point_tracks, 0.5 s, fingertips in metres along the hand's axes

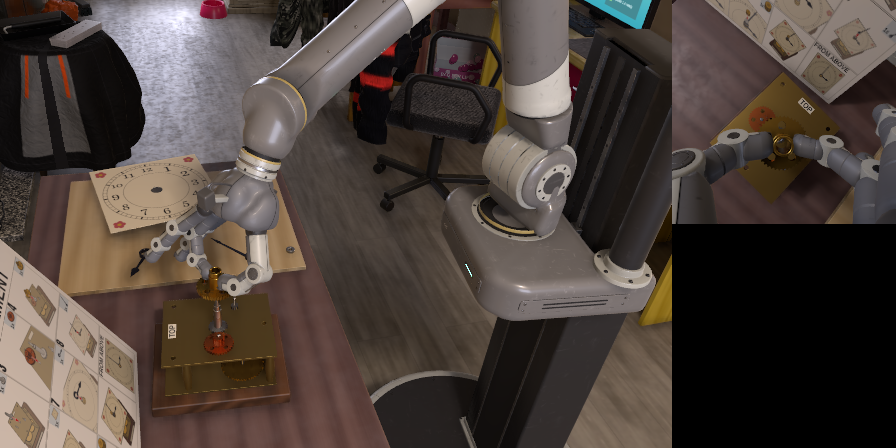R -181 84 936, -38 89 24, -79 -45 42, 15, tips 0 -21 157, 30 99 175, 0 17 160, -30 95 177. Base. Camera 1640, 7 -80 -59
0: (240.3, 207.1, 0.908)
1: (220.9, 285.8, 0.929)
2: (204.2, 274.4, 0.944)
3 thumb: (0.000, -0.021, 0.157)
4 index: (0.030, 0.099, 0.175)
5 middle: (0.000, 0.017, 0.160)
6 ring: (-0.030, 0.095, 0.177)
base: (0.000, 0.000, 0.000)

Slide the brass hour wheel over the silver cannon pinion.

0: (240.4, 224.4, 0.923)
1: (218.0, 299.3, 0.947)
2: (208.4, 292.6, 0.956)
3 thumb: (0.000, -0.015, 0.154)
4 index: (0.030, 0.098, 0.175)
5 middle: (0.000, 0.006, 0.155)
6 ring: (-0.030, 0.094, 0.177)
